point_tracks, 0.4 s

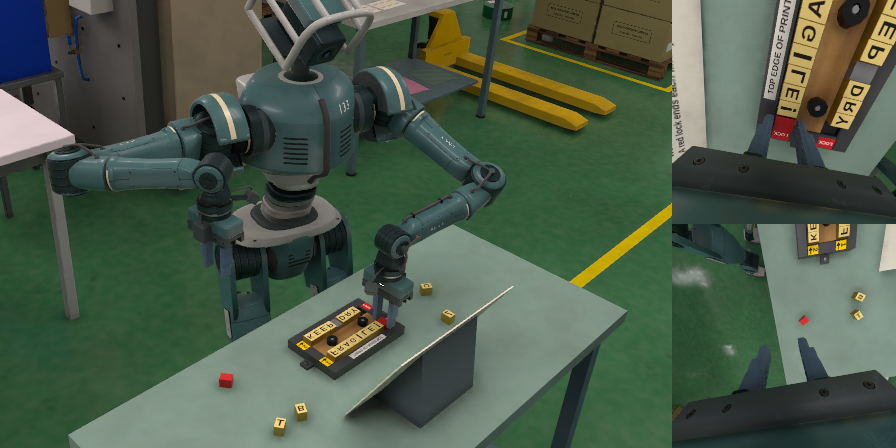R -237 83 1584, -5 85 52, 77 36 -52, 39. L 110 215 1813, -5 85 52, -72 -39 57, 30. Base. Camera 1163, 6 -85 -52
0: (214.1, 212.8, 1.522)
1: (205.8, 258.6, 1.600)
2: (226.4, 270.2, 1.569)
10: (387.8, 274.0, 1.750)
11: (375.0, 312.1, 1.827)
12: (391.5, 322.1, 1.799)
base: (0.000, 0.000, 0.000)

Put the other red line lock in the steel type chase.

0: (217.2, 253.8, 1.536)
1: (206.8, 298.5, 1.610)
2: (231.2, 307.9, 1.589)
10: (402.9, 245.8, 1.750)
11: (388.7, 285.4, 1.825)
12: (406.5, 294.3, 1.800)
